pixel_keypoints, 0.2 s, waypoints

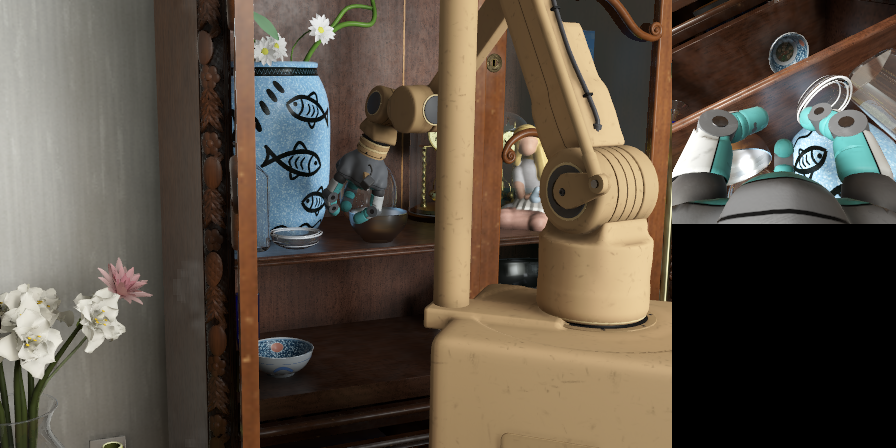R 23 -31 1667, -36 87 34, -81 -47 34, 37, tips 0 -29 118, 25 14 118, -25 14 118. Camera 1162, 0 -98 -17

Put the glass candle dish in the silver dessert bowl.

R532394500520484501500466499t500501500i498498500m502498500
